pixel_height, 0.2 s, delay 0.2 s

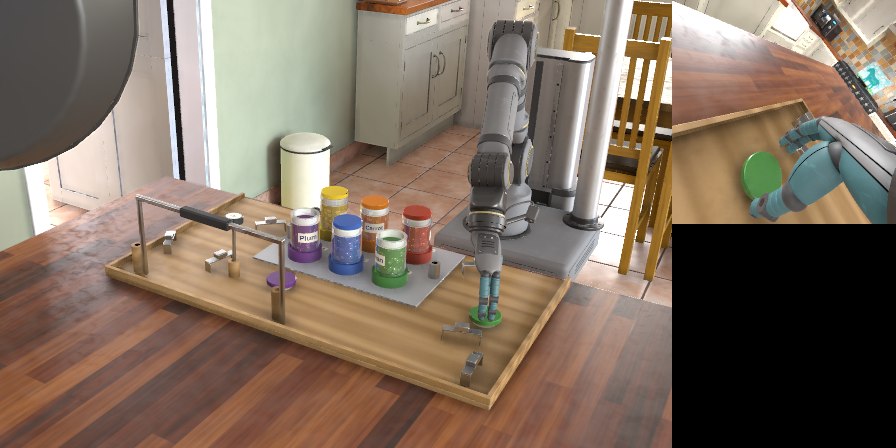R 260 656 1117, 0 100 0, -18 0 -98, 67, tips 12 -1 104, 20 79 105, 5 79 105. Base. Camera 705, 1 42 91, 100 -2 0

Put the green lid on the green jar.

R484311028500500500493t501506501i499497500m500497500 B500500500
